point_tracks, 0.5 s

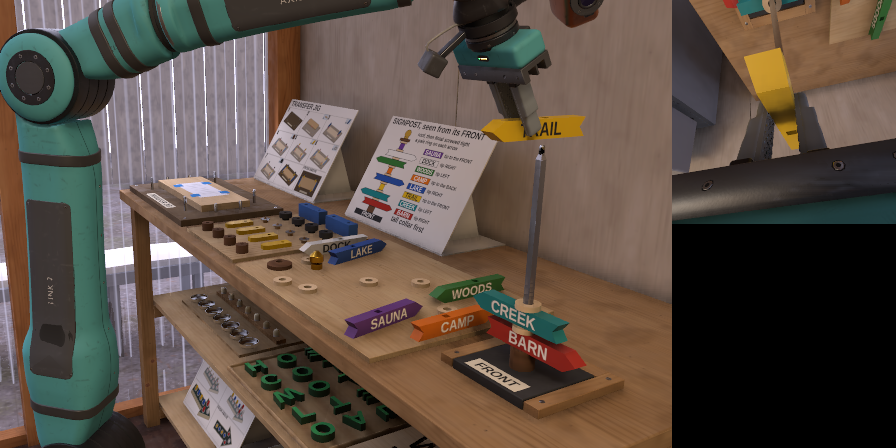R 238 -129 894, 41 78 47, -51 -23 83, 21. Camera 1288, 1 -97 -26
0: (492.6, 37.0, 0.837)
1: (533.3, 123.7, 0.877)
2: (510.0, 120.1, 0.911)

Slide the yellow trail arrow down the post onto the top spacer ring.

0: (490.2, 67.4, 0.846)
1: (524.5, 150.6, 0.895)
2: (513.2, 148.3, 0.911)
